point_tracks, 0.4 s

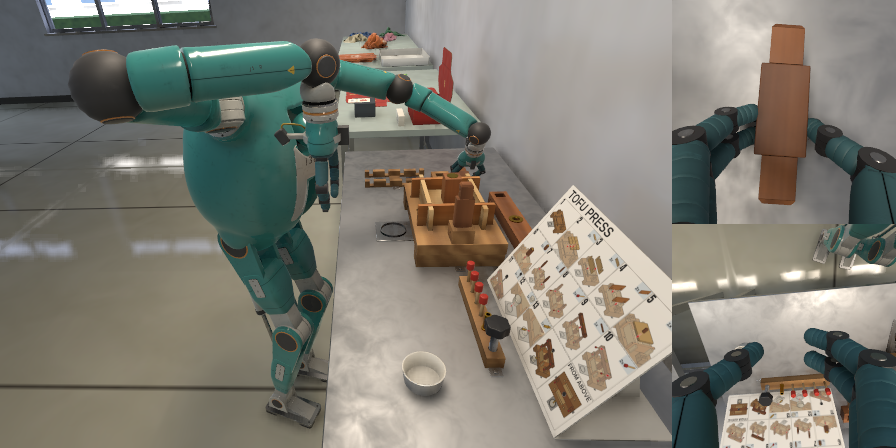R -17 -52 775, 6 86 51, 9 -52 85, 36, tips 0 -27 145, 12 26 147, -12 26 147. L 478 -171 1539, 8 51 86, 100 0 -9, 38, tips 0 26 145, 12 -29 147, -12 -29 146. Base. Camera 1418, -5 -86 -51
0: (321.2, 132.8, 0.713)
1: (324.3, 202.3, 0.751)
2: (327.4, 188.5, 0.799)
3: (0.000, -0.027, 0.145)
4: (0.012, 0.026, 0.147)
5: (-0.012, 0.026, 0.147)
10: (471.0, 155.7, 1.436)
11: (472.5, 176.6, 1.536)
12: (456.4, 176.7, 1.542)
13: (0.000, 0.026, 0.145)
14: (0.012, -0.029, 0.147)
15: (-0.012, -0.029, 0.146)
base: (0.000, 0.000, 0.000)

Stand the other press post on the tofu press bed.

0: (321.5, 132.7, 0.713)
1: (324.5, 202.2, 0.751)
2: (327.6, 188.5, 0.799)
3: (0.000, -0.027, 0.146)
10: (470.2, 135.4, 1.407)
11: (470.7, 162.4, 1.495)
12: (458.5, 162.7, 1.499)
13: (0.000, 0.008, 0.139)
14: (0.012, -0.012, 0.142)
15: (-0.012, -0.015, 0.142)
